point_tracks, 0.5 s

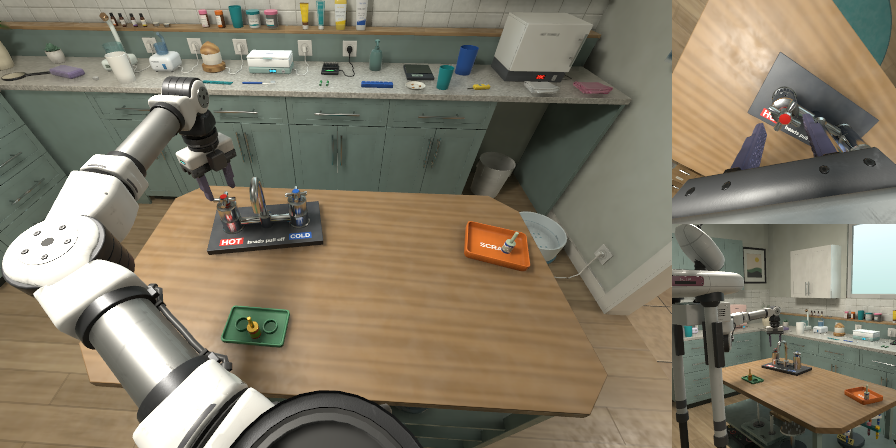R -282 -85 716, 0 70 72, 62 -57 54, 52. Base. Head -4 46. Camera 1459, 0 -70 -72
0: (203.0, 144.0, 0.630)
1: (206.5, 195.4, 0.697)
2: (231.0, 180.7, 0.736)
base: (0.000, 0.000, 0.000)
head: (-0.078, 0.798)

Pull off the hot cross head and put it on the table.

0: (207.5, 154.7, 0.652)
1: (210.4, 203.5, 0.719)
2: (234.0, 188.8, 0.758)
